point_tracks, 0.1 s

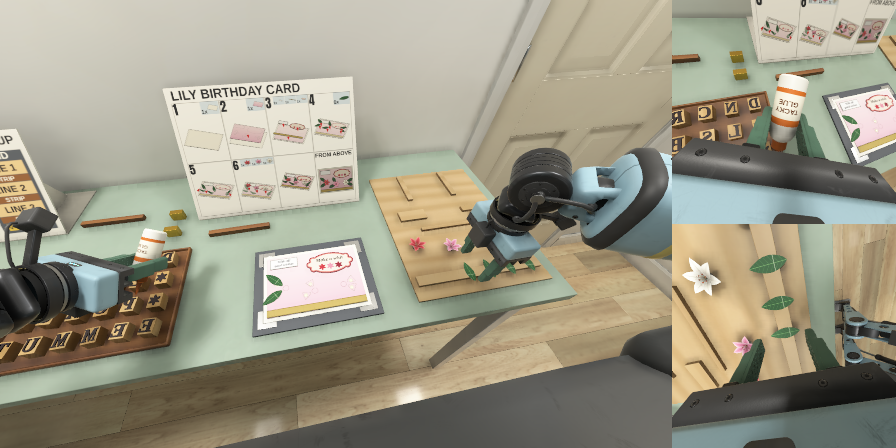R 284 76 509, 0 66 75, 18 74 -65, 57. L -322 64 433, 20 -11 97, 96 20 -18, 33. Base. Head -10 49. Camera 478, 0 -66 -76
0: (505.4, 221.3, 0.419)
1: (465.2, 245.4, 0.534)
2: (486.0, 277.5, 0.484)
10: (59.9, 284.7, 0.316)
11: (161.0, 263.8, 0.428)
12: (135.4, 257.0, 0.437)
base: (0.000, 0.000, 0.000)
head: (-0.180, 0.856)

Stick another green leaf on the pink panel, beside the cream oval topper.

0: (504.2, 223.7, 0.422)
1: (464.4, 247.2, 0.537)
2: (485.0, 279.2, 0.487)
10: (59.7, 284.6, 0.316)
11: (158.6, 263.0, 0.429)
12: (137.5, 257.5, 0.436)
head: (-0.178, 0.857)
